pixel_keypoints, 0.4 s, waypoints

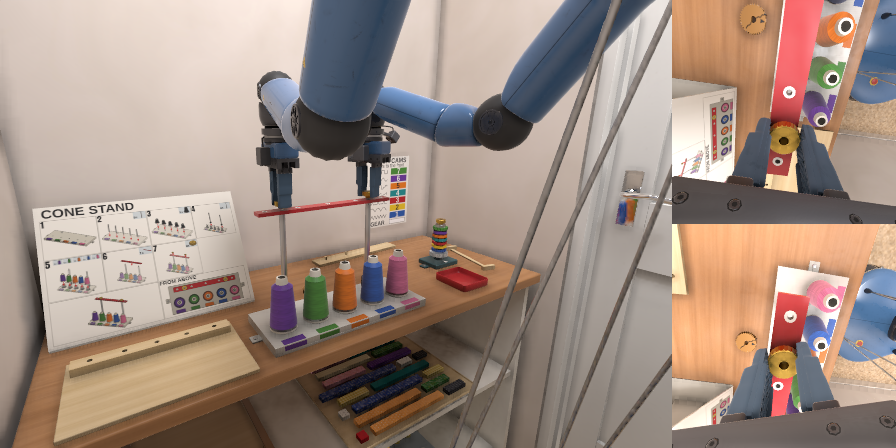R 81 -81 893, 0 97 25, 78 15 -60, 26. L -118 -50 773, 0 97 25, 50 22 -84, 28. Base. Camera 424, 0 -97 -25

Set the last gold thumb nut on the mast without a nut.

R532378501531450496531452505 L443380500442466515447463486 B500500500
